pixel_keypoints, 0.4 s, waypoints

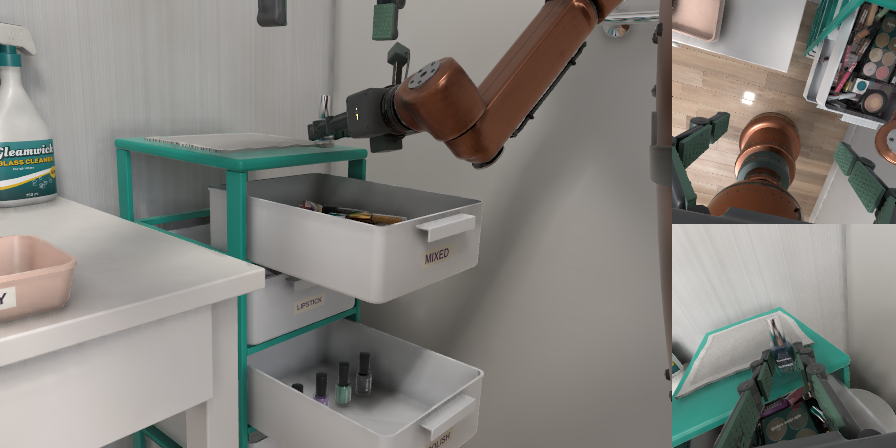R -12 -149 931, -53 2 85, 84 -10 53, 30. L -2 -175 535, -3 97 23, 68 -15 72, 138. Camera 956, 3 -97 -23

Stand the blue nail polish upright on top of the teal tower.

R535350505486367513497367496 L501083500
